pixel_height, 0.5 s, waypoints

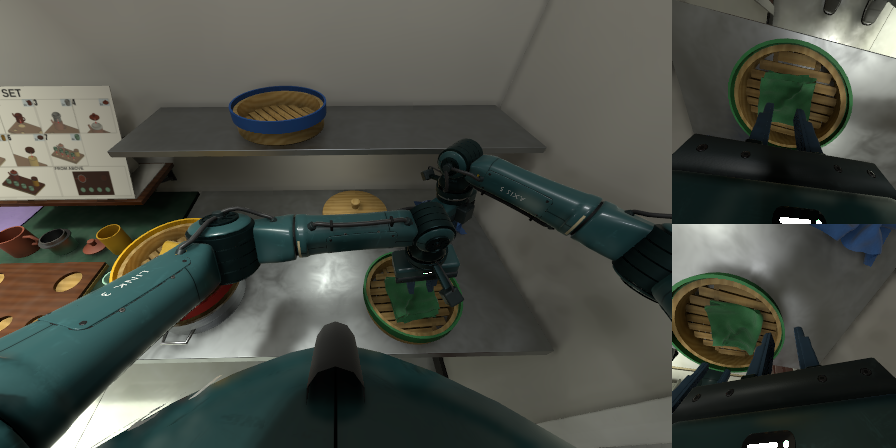R 265 456 402, 15 99 -6, 81 -9 58, 29. L 183 481 278, 19 98 7, -98 19 -1, 29. Base. Head 0 46. Camera 611, 0 72 70, 100 0 0

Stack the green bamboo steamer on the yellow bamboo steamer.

R442232141501435485503 L398281127496500510503 B500500500 E501500
